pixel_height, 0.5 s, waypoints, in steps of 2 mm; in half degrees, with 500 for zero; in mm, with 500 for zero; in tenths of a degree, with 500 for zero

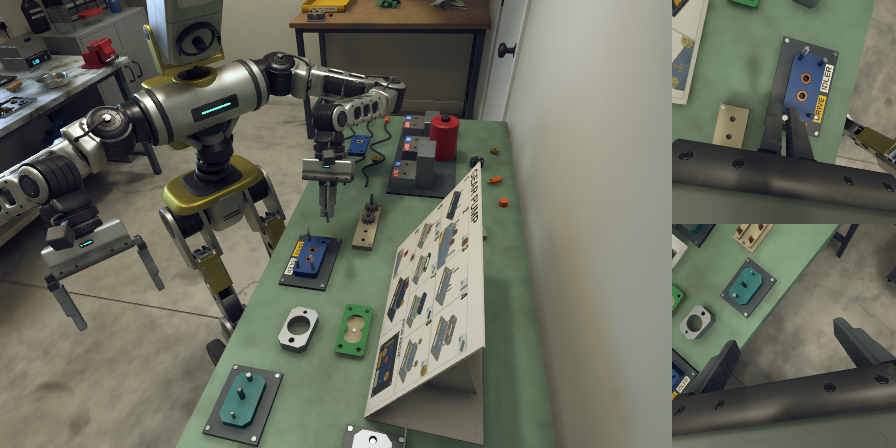R -371 494 419, 29 88 -37, -79 0 -61, 110. L -56 591 744, -9 90 -43, -98 0 22, 7. Base. Camera 1558, -4 65 76, 100 6 0

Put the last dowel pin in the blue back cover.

R120300532 L321229458500506501494 B500500500
